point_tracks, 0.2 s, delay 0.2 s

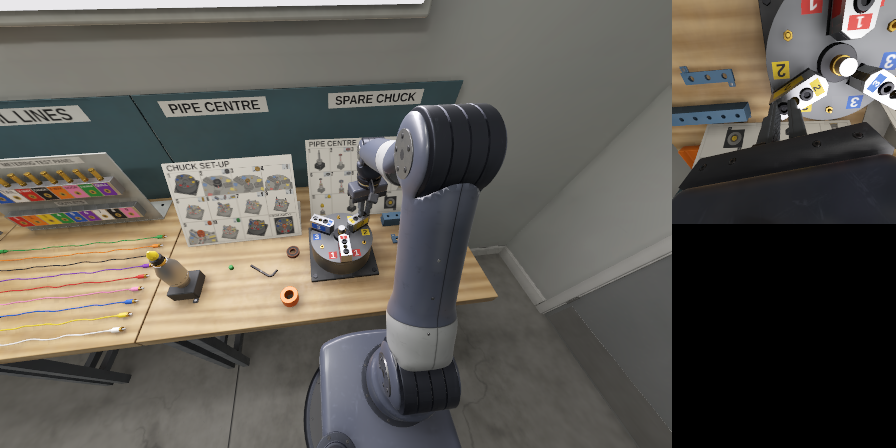R 94 -42 749, 0 65 76, -94 25 -22, 14. Base. Head -5 50. Camera 699, 0 -64 -77
0: (367.2, 182.1, 0.658)
1: (367.8, 209.2, 0.753)
2: (358.6, 211.6, 0.745)
base: (0.000, 0.000, 0.000)
head: (-0.088, 0.874)

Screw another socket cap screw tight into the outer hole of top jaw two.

0: (367.4, 181.9, 0.658)
1: (369.3, 208.5, 0.754)
2: (357.3, 211.6, 0.745)
